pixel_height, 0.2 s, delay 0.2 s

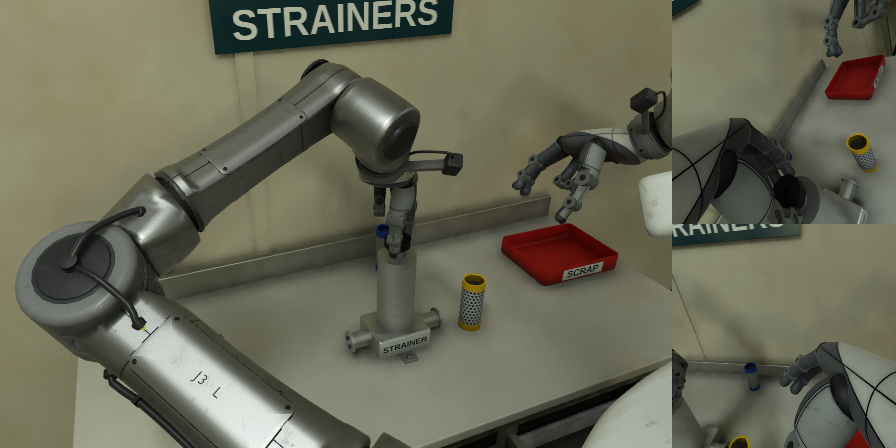R 300 348 724, -59 80 -13, -22 0 98, 83, tips 10 1 134, 25 100 136, 6 100 135, -11 43 71. L 82 385 676, 0 100 1, -23 1 -97, 31, tips 15 -26 134, 26 -74 135, 7 -74 135, -11 -44 66. Base. Camera 574, -1 47 88, 100 2 0

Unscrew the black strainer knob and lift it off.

R541196226500500500501t500500500i500500500m500500500r501500500 L397237188500481500485t503465487i497521494m499519493r500499495 B500500500
